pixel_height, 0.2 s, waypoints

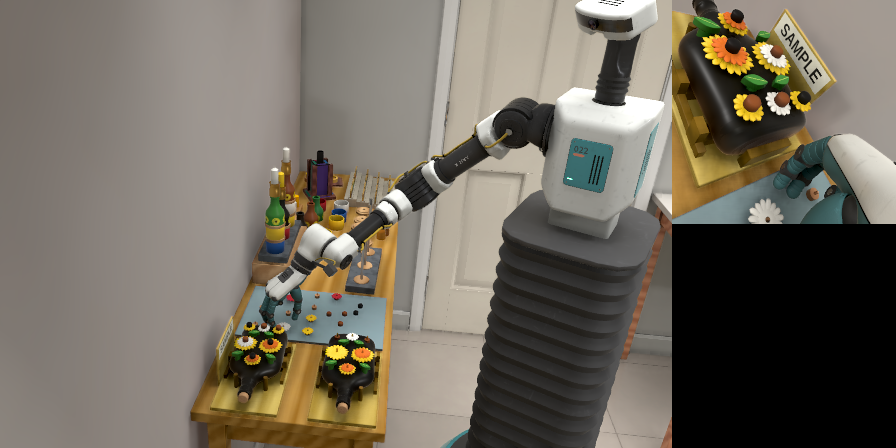R -101 942 1335, 0 100 0, -87 0 -49, 46, tips 15 16 125, 24 77 125, 6 77 125, -10 40 67, -22 39 60. Base. Camera 977, 2 45 89, 100 -4 0

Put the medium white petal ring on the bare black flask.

R282319030500500500499t500500500i500500500m500500501r500500500l500500500 B500500500
